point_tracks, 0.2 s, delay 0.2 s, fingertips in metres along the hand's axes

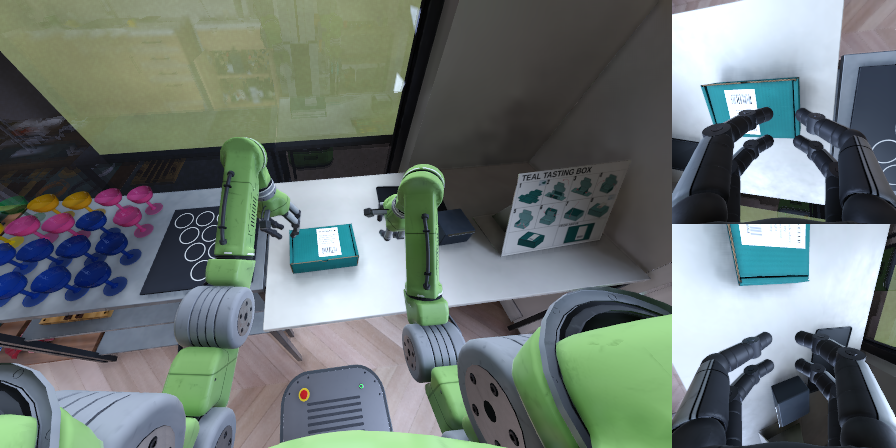R 154 2 673, -4 27 96, -9 -96 27, 25, tips 18 -20 147, 18 20 147, -18 21 147, -18 -21 147. L -147 17 661, 17 62 76, -98 13 12, 24, tips 18 20 147, 18 -20 147, -18 -20 147, -18 20 147. Base. Head -7 52. Camera 1484, 0 -62 -79
0: (398.6, 210.5, 0.558)
1: (387.3, 230.8, 0.667)
2: (385.0, 216.5, 0.679)
3 thumb: (0.018, -0.020, 0.147)
4 index: (0.018, 0.020, 0.147)
5 middle: (-0.018, 0.021, 0.147)
6 ring: (-0.018, -0.021, 0.147)
10: (269.0, 200.5, 0.569)
11: (278.1, 229.8, 0.663)
12: (292.5, 227.9, 0.658)
13 thumb: (0.018, 0.020, 0.147)
14 index: (0.018, -0.020, 0.147)
15 middle: (-0.018, -0.020, 0.147)
16 ring: (-0.018, 0.020, 0.147)
base: (0.000, 0.000, 0.000)
head: (-0.119, 0.902)

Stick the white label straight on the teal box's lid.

0: (398.8, 211.0, 0.556)
1: (387.4, 231.3, 0.665)
2: (385.1, 216.9, 0.677)
10: (268.9, 200.5, 0.568)
11: (278.0, 229.8, 0.663)
12: (292.4, 227.9, 0.658)
13 thumb: (0.018, 0.021, 0.146)
head: (-0.117, 0.901)
